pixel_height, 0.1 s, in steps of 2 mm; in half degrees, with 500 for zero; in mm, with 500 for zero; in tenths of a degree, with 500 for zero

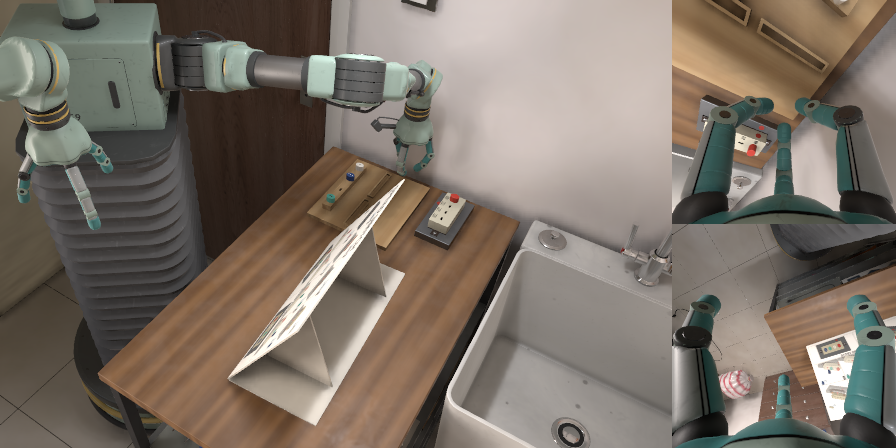R -404 678 746, 0 100 0, 99 0 13, 142, tips 0 -82 147, 71 41 147, -71 41 147. L 231 908 1154, 1 100 -1, -48 2 88, 29, tips 0 23 146, 19 -11 146, -20 -11 146. Base. Camera 1853, 4 70 72, 100 -6 0

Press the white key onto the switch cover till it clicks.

R074193588500500500500 L382156473501499501501t500500500i500500500m499500500
